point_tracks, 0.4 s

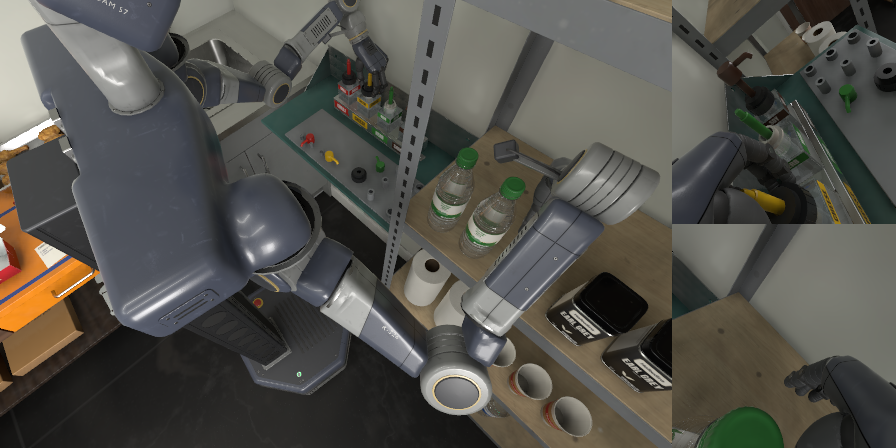R 348 -32 580, 6 49 87, 58 -73 36, 96, tips 15 -12 123, 21 106 124, 4 106 125, -13 107 122, -28 104 102. L 102 -418 1030, 6 48 87, -70 -60 38, 38, tips 15 -20 124, 24 -73 125, 6 -73 125, -10 -43 56, -22 -42 51. Base. Camera 1744, -7 -48 -87
0: (575.0, 159.4, 0.475)
1: (523.5, 229.2, 0.559)
2: (547.9, 181.8, 0.601)
3: (0.015, -0.012, 0.123)
4: (0.021, 0.106, 0.124)
5: (0.004, 0.106, 0.125)
6: (-0.013, 0.107, 0.122)
7: (-0.028, 0.104, 0.102)
10: (369.2, 50.7, 0.925)
11: (361.3, 82.9, 1.041)
12: (375.2, 91.4, 1.019)
13: (0.015, -0.020, 0.124)
14: (0.024, -0.073, 0.125)
15: (0.006, -0.073, 0.125)
16: (-0.010, -0.043, 0.056)
17: (-0.022, -0.042, 0.051)
base: (0.000, 0.000, 0.000)

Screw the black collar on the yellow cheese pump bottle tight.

0: (574.8, 159.3, 0.475)
1: (523.4, 229.1, 0.559)
2: (547.9, 181.7, 0.601)
10: (369.7, 50.9, 0.925)
11: (357.8, 85.4, 1.037)
12: (378.8, 89.0, 1.024)
13: (0.015, -0.015, 0.124)
14: (0.024, -0.078, 0.125)
15: (0.006, -0.077, 0.125)
16: (-0.010, -0.042, 0.057)
17: (-0.021, -0.041, 0.052)
